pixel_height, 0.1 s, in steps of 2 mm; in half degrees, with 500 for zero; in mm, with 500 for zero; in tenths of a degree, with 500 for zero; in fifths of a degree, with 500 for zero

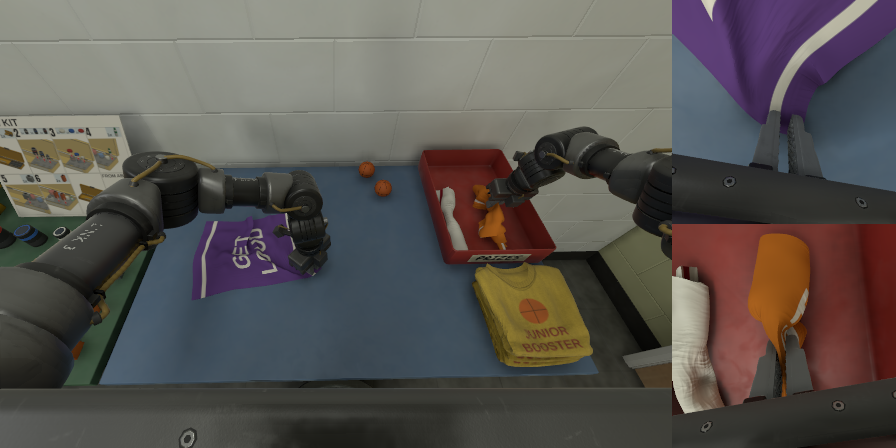R 479 646 540, -1 96 28, 100 0 2, 6. L -66 697 349, 0 100 0, 62 0 78, 10. Base. Head 0 54. Camera 1510, 0 81 58, 100 0 0

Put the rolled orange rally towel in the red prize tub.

R484205426499500500501 L312267406500500500501 B500500500 E500500
